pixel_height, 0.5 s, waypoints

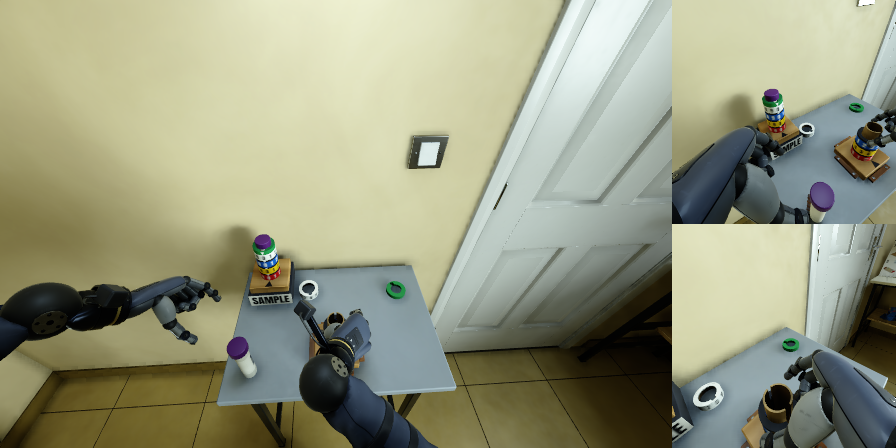R 4 558 306, -32 78 53, 85 -1 52, 50, tips 15 2 124, 15 91 126, 6 43 74, -10 41 66, -21 40 58. L -263 469 273, 50 86 -8, -15 -1 -99, 51, tips 15 -2 125, 15 -92 126, 6 -44 74, -10 -40 66, -22 -39 60. Base. Camera 685, 0 64 77, 100 0 0

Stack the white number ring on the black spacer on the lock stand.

R334311153498485499501t500501500i500500500m500500500l500499501 L203315216500500500501t500500500i500500500m500500500r500500500l500500500 B500500500
